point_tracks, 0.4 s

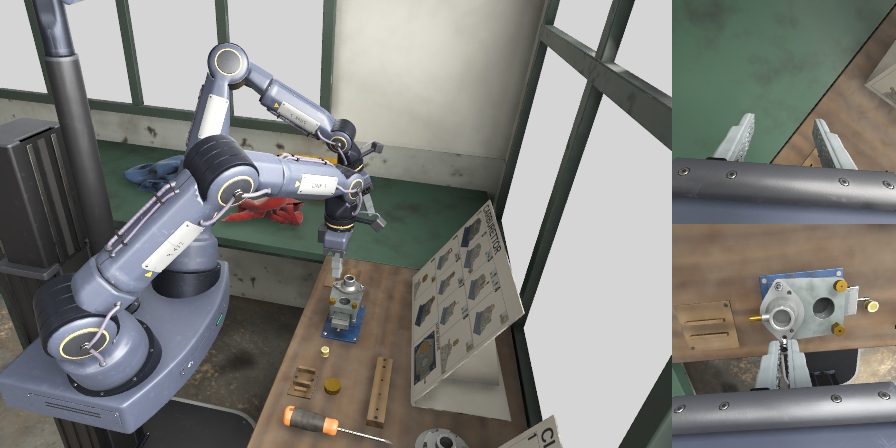R 2 108 1080, -5 86 50, -21 48 -85, 7. L 80 -53 1295, 30 75 59, 37 48 -79, 63. Base. Camera 757, 5 -86 -50
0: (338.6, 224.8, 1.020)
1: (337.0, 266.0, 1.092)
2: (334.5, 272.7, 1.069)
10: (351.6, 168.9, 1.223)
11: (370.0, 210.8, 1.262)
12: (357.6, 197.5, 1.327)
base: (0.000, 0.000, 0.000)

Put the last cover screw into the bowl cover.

0: (338.5, 229.5, 1.025)
1: (336.6, 271.0, 1.094)
2: (334.8, 275.9, 1.077)
10: (351.6, 168.9, 1.224)
11: (370.1, 210.8, 1.262)
12: (357.6, 197.5, 1.328)
